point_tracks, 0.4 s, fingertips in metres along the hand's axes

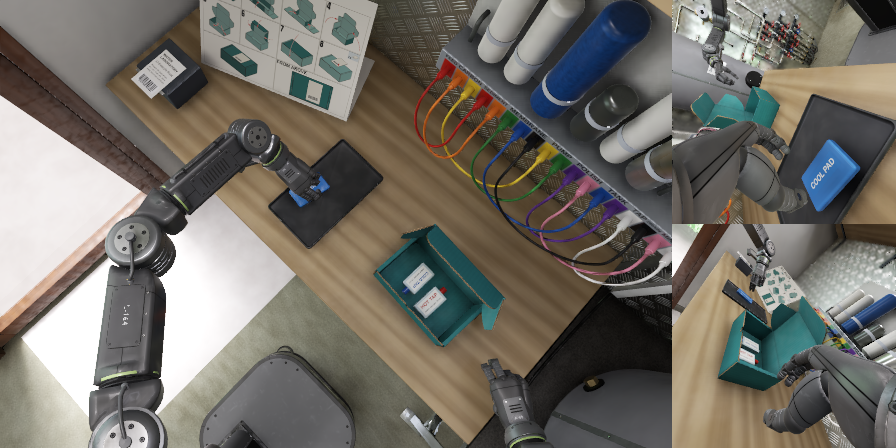R 302 304 859, 7 -5 100, -21 -98 -3, 38, tips 13 14 104, 20 65 106, 5 65 105, -8 33 56, -18 33 50. L -65 -94 1027, 34 -3 94, -59 -79 19, 46, tips 13 -10 105, 20 -68 105, 6 -69 105, -8 -34 56, -18 -33 50. Base. Camera 1059, 0 -22 -98
0: (510.4, 408.0, 0.739)
1: (493.3, 393.8, 0.860)
2: (487.4, 364.9, 0.858)
3 thumb: (0.013, 0.014, 0.104)
4 index: (0.020, 0.065, 0.106)
5 middle: (0.005, 0.065, 0.105)
6 ring: (-0.008, 0.033, 0.056)
7 little: (-0.018, 0.033, 0.050)
10: (283.9, 178.8, 0.914)
11: (298.7, 171.5, 1.033)
12: (315.1, 193.4, 1.020)
13 thumb: (0.013, -0.010, 0.105)
14 index: (0.020, -0.068, 0.105)
15 middle: (0.006, -0.069, 0.105)
16 ring: (-0.008, -0.034, 0.056)
17 little: (-0.018, -0.033, 0.050)
base: (0.000, 0.000, 0.000)

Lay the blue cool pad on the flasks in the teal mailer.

0: (510.4, 408.3, 0.739)
1: (493.3, 394.0, 0.860)
2: (487.4, 365.0, 0.858)
7 little: (-0.017, 0.033, 0.050)
10: (283.1, 178.4, 0.923)
11: (297.6, 170.8, 1.042)
12: (313.7, 192.5, 1.030)
13 thumb: (0.013, -0.009, 0.105)
16 ring: (-0.008, -0.034, 0.055)
